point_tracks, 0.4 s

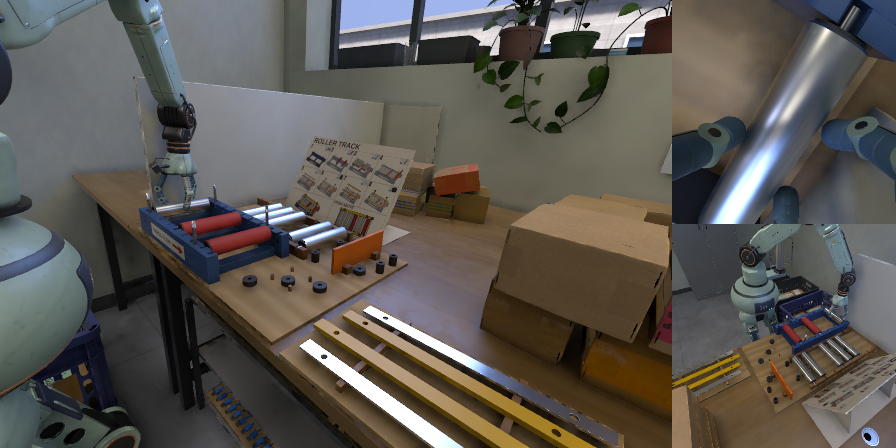R -460 -61 921, -11 95 30, -73 -28 63, 54, tips 0 -36 147, 29 19 147, -29 18 147. Base. Camera 1108, 6 -94 -34
0: (178.2, 161.7, 0.885)
1: (185.2, 205.5, 0.898)
2: (174.9, 199.6, 0.944)
3: (0.000, -0.036, 0.147)
4: (0.029, 0.019, 0.147)
5: (-0.029, 0.018, 0.147)
base: (0.000, 0.000, 0.000)

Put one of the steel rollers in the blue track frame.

0: (178.2, 158.9, 0.883)
1: (185.3, 202.8, 0.896)
2: (174.9, 197.1, 0.942)
3: (0.000, -0.035, 0.147)
4: (0.030, 0.018, 0.147)
5: (-0.030, 0.018, 0.147)
